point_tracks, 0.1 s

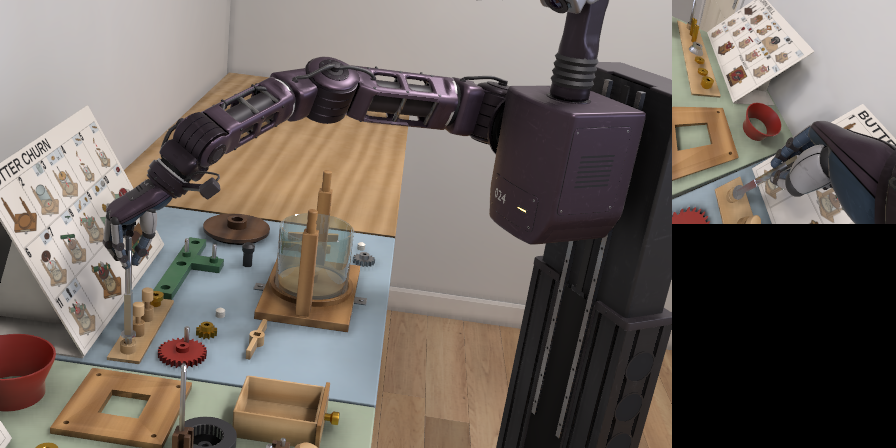R -300 50 1245, -14 92 35, -89 4 -46, 0, tips 13 31 104, 21 45 106, 5 43 105, -8 34 53, -18 33 48. Base. Camera 710, 10 -92 -38
0: (132.9, 179.8, 1.202)
1: (135.1, 257.4, 1.249)
2: (121.2, 258.2, 1.240)
3: (0.013, 0.031, 0.104)
4: (0.021, 0.045, 0.106)
5: (0.005, 0.043, 0.105)
6: (-0.008, 0.034, 0.053)
7: (-0.018, 0.033, 0.048)
base: (0.000, 0.000, 0.000)

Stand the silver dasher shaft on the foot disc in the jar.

0: (143.3, 161.2, 1.194)
1: (145.2, 240.0, 1.241)
2: (131.5, 240.8, 1.232)
3: (0.014, 0.038, 0.102)
4: (0.019, 0.040, 0.104)
5: (0.005, 0.041, 0.104)
6: (-0.008, 0.034, 0.051)
7: (-0.017, 0.033, 0.047)
